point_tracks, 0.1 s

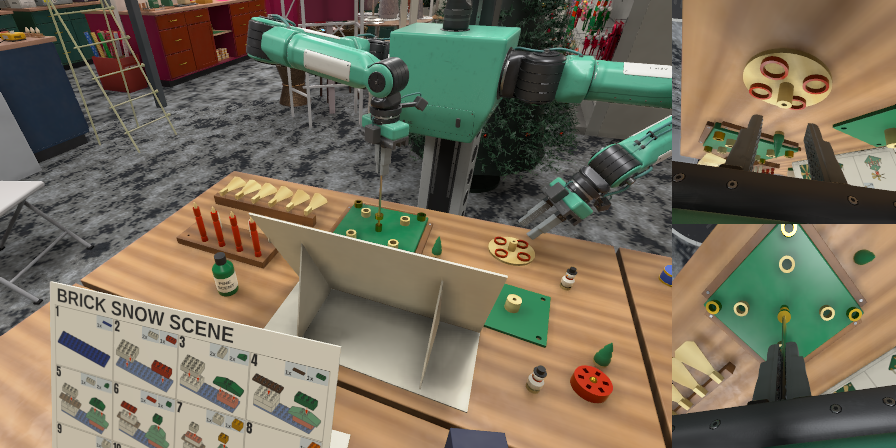R 111 -132 892, 2 82 58, 57 46 -68, 5. L 461 8 891, -62 63 47, -3 58 -81, 42. Base. Camera 606, -3 -82 -57
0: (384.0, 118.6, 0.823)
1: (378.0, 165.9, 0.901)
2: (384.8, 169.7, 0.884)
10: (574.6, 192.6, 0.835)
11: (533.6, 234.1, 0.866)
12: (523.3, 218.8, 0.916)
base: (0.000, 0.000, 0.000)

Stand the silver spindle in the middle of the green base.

0: (383.8, 121.2, 0.827)
1: (378.5, 168.4, 0.903)
2: (384.1, 171.6, 0.889)
10: (574.6, 192.6, 0.835)
11: (533.5, 234.1, 0.866)
12: (523.2, 218.8, 0.916)
